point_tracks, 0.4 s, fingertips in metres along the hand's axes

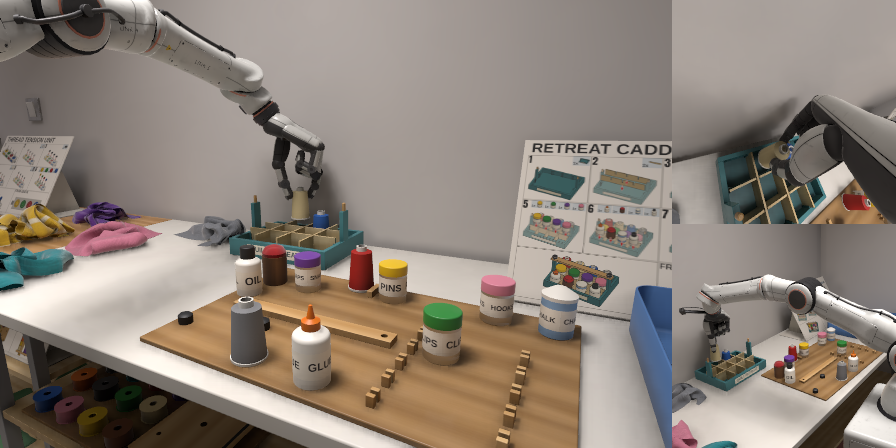R -88 -81 1053, 0 97 23, 95 -7 29, 18, tips 22 38 176, 22 92 178, 10 64 89, -15 61 80, -31 59 72. Base. Camera 298, -1 -97 -23
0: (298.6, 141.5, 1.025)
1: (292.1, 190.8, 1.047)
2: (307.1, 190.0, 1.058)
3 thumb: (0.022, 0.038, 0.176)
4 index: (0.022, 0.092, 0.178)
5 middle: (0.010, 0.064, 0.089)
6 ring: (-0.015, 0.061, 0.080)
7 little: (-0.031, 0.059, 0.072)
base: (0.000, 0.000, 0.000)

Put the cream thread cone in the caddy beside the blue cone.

0: (299.3, 155.0, 1.033)
1: (295.4, 203.4, 1.056)
2: (304.4, 203.0, 1.063)
3 thumb: (0.024, 0.056, 0.171)
4 index: (0.024, 0.075, 0.173)
6 ring: (-0.014, 0.060, 0.079)
7 little: (-0.030, 0.059, 0.073)
